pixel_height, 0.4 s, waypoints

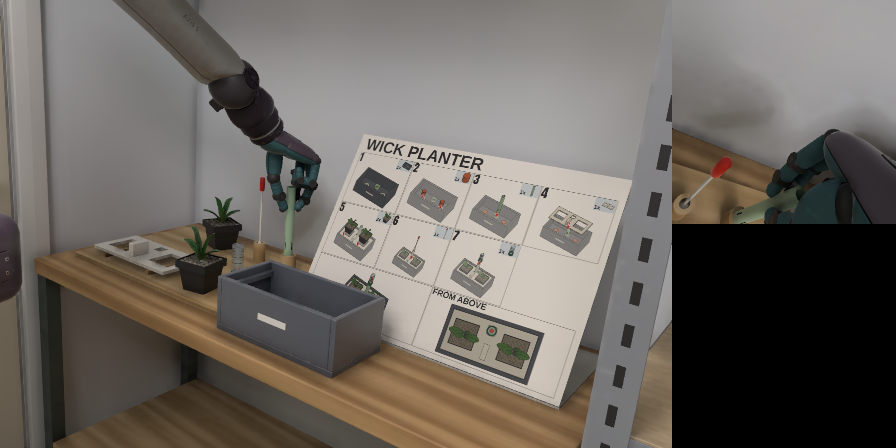R -58 276 1128, 5 100 3, 79 -6 61, 7, tips 16 33 125, 24 55 126, 6 56 126, -10 40 61, -21 40 55. Base. Camera 410, 2 26 96, 100 -7 0

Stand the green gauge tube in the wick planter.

R301184184500500499493t500510497i499495498m500494498r500501496l500501497 B500500500
